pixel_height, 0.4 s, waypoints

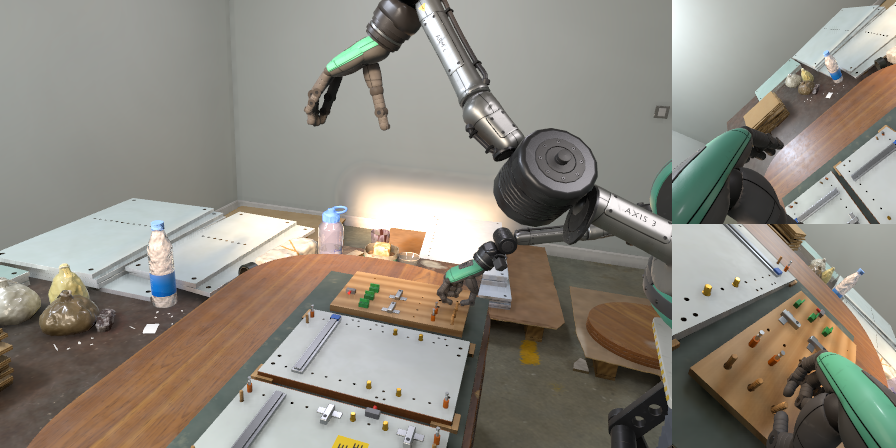R 343 662 1229, 0 100 0, -98 0 18, 8, tips 18 30 106, 18 64 108, 6 43 74, -10 40 66, -21 39 60. L 28 117 852, 0 100 0, 90 0 -44, 96, tips 15 12 123, 21 -106 124, 4 -106 125, -13 -107 122, -28 -104 102. Base. Camera 884, 1 33 94, 100 -2 0

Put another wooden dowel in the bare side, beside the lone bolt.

R455305220500500500494t500504500i501495500m500500500r500499499l500500500 L350119768 B500500500
